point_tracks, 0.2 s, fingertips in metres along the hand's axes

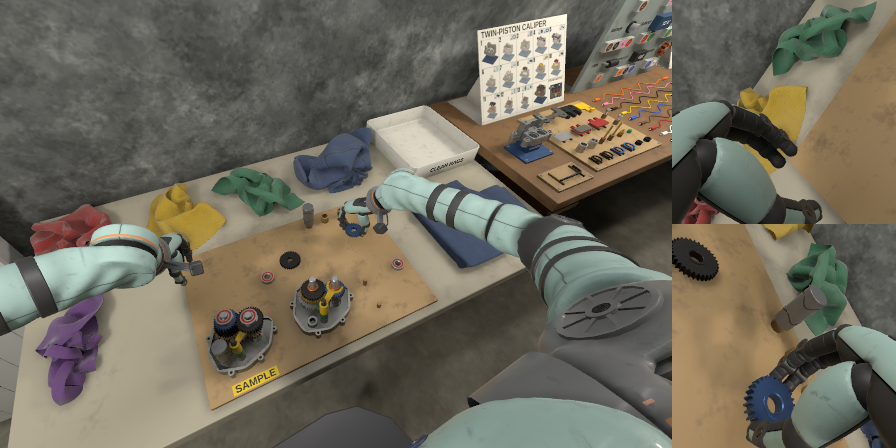R 44 12 827, -1 66 75, -83 -42 36, 34, tips 13 15 104, 20 62 105, 6 63 106. L -290 86 623, -2 66 75, 23 73 -64, 38, tips 12 -14 104, 20 -64 105, 5 -64 105. Base. Camera 688, 1 -66 -75
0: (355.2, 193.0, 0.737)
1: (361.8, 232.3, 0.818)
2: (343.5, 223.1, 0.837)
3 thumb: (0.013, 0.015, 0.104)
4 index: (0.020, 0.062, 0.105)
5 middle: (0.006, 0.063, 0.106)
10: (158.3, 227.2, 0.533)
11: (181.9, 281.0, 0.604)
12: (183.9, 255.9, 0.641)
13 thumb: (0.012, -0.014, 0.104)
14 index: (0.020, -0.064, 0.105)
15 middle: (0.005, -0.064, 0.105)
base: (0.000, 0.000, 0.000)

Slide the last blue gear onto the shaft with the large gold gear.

0: (346.9, 195.4, 0.693)
1: (351.2, 236.3, 0.774)
2: (338.8, 227.7, 0.792)
3 thumb: (0.014, 0.028, 0.102)
4 index: (0.019, 0.056, 0.104)
5 middle: (0.005, 0.056, 0.104)
10: (158.0, 227.4, 0.532)
11: (181.7, 281.2, 0.604)
12: (183.7, 256.1, 0.641)
14 index: (0.020, -0.065, 0.105)
